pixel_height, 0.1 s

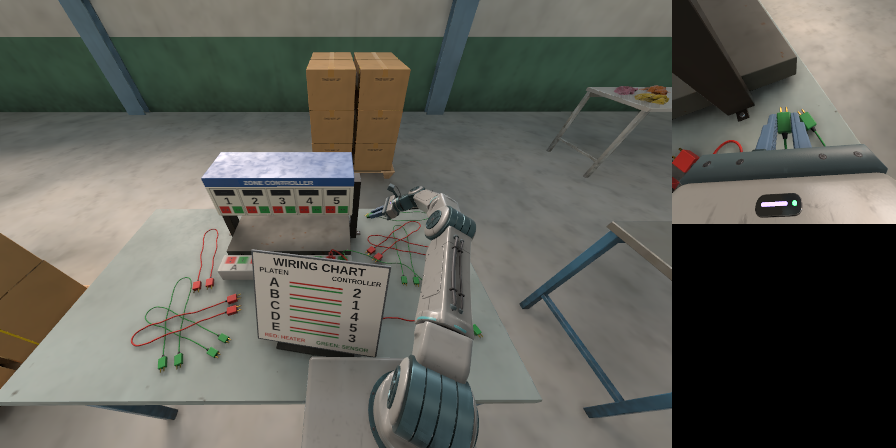R 174 705 777, -73 64 24, 32 0 95, 19. Base. Camera 765, 0 70 71, 100 0 0

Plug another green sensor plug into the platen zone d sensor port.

R372213065498499497482 B500500500
